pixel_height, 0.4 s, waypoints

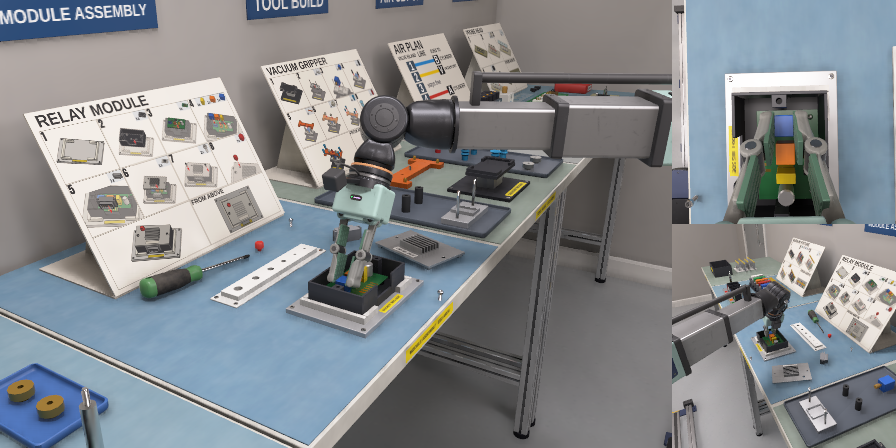R 11 396 802, -25 87 -42, -85 1 52, 17. Camera 446, 0 37 93, 100 1 0

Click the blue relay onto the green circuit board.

R344277045500500500515
